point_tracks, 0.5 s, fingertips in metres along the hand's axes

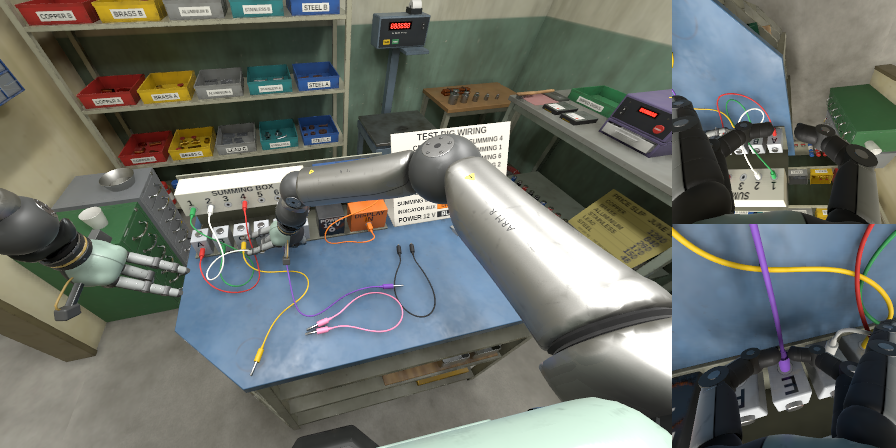R -160 67 809, -26 43 87, -96 0 -29, 6, tips 0 -12 129, 23 100 131, 0 12 131, -23 103 129. L -414 123 542, 0 52 85, -100 2 -1, 21, tips 0 20 129, 23 -101 131, 0 -19 131, -23 -102 129. Base. Camera 1515, 0 -69 -72
0: (286.6, 228.9, 0.705)
1: (286.9, 244.9, 0.812)
2: (278.2, 245.0, 0.805)
3 thumb: (0.000, -0.012, 0.129)
4 index: (0.023, 0.100, 0.131)
5 middle: (0.000, 0.012, 0.131)
6 ring: (-0.023, 0.103, 0.129)
10: (85.7, 259.5, 0.440)
11: (122.7, 283.3, 0.542)
12: (142.9, 282.9, 0.543)
13 thumb: (0.000, 0.020, 0.129)
14 index: (0.023, -0.101, 0.131)
15 middle: (0.000, -0.019, 0.131)
16 ring: (-0.023, -0.102, 0.129)
base: (0.000, 0.000, 0.000)

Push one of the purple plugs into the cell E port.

0: (286.7, 228.7, 0.701)
1: (289.0, 244.6, 0.811)
2: (276.0, 244.9, 0.799)
3 thumb: (0.000, -0.022, 0.132)
4 index: (0.023, 0.104, 0.128)
5 middle: (0.000, 0.018, 0.131)
10: (85.5, 259.6, 0.440)
11: (121.6, 283.3, 0.542)
12: (143.7, 282.9, 0.542)
13 thumb: (0.000, 0.022, 0.129)
14 index: (0.023, -0.103, 0.128)
15 middle: (0.000, -0.021, 0.131)
